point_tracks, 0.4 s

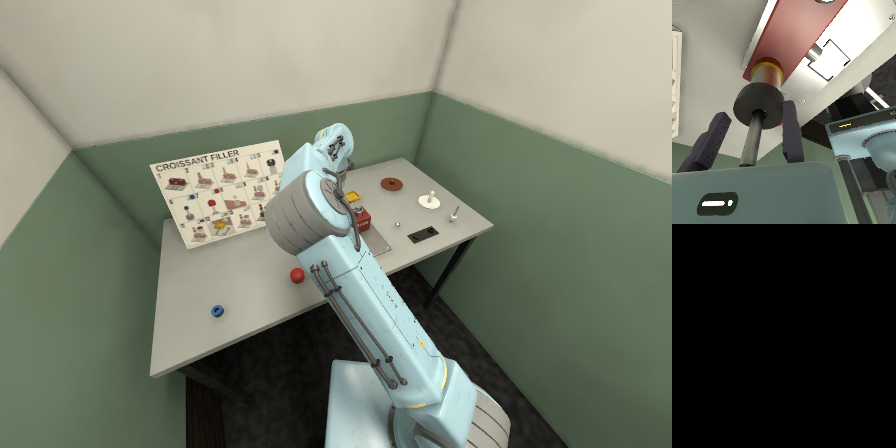R -5 -71 719, 0 71 71, 95 22 -21, 65. Base. Head 5 45. Camera 646, 0 -70 -71
0: (333.4, 167.5, 0.634)
1: (320.9, 198.2, 0.728)
2: (346.3, 203.4, 0.710)
base: (0.000, 0.000, 0.000)
head: (0.084, 0.789)

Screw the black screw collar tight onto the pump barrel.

0: (334.5, 166.1, 0.641)
1: (321.3, 199.4, 0.725)
2: (347.7, 199.0, 0.727)
head: (0.083, 0.789)
